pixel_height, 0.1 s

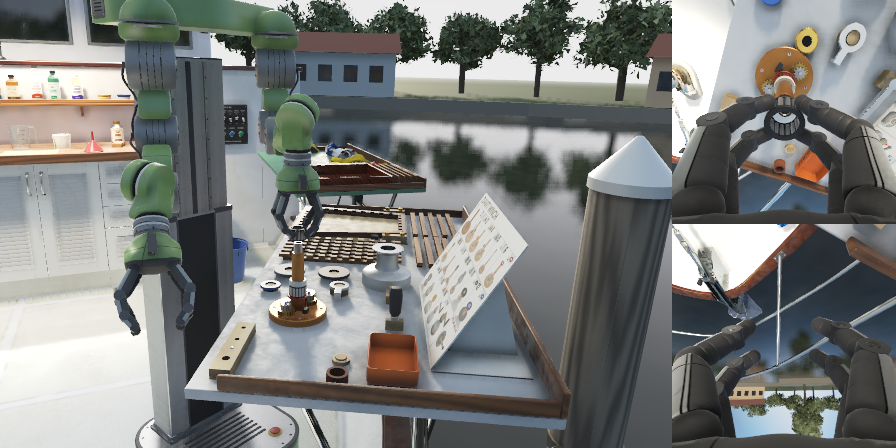R -280 398 773, 20 79 -59, 95 0 32, 54, tips 18 -35 146, 18 35 147, -18 35 147, -18 -35 147. L -79 344 1125, 0 100 1, 94 0 33, 18, tips 19 17 145, 18 -16 145, -18 -17 145, -18 18 145. Base. Camera 549, 1 28 96, 100 -2 0

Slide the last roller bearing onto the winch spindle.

R156322151500500500501t500500500i500500500m500500500r500500500 L297231202499500500485t499487495i501518492m501518492r501480491 B500500500
